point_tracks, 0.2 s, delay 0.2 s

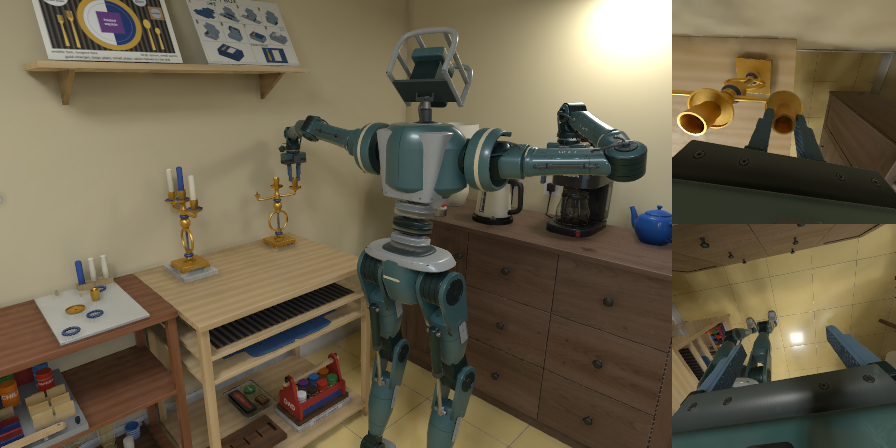R 708 -131 1408, 1 96 29, 71 19 -68, 110. L -195 -214 2123, 2 96 29, 87 -16 47, 29. Base. Camera 696, -2 -96 -28
0: (567.5, 142.2, 1.373)
1: (541.0, 178.4, 1.452)
2: (584.9, 183.9, 1.364)
10: (292.2, 151.9, 2.088)
11: (298.2, 176.9, 2.134)
12: (288.7, 178.1, 2.111)
base: (0.000, 0.000, 0.000)

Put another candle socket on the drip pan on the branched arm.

0: (567.5, 142.2, 1.373)
1: (541.1, 178.5, 1.452)
2: (585.0, 183.9, 1.364)
10: (292.3, 152.7, 2.090)
11: (297.3, 178.0, 2.131)
12: (289.9, 178.7, 2.117)
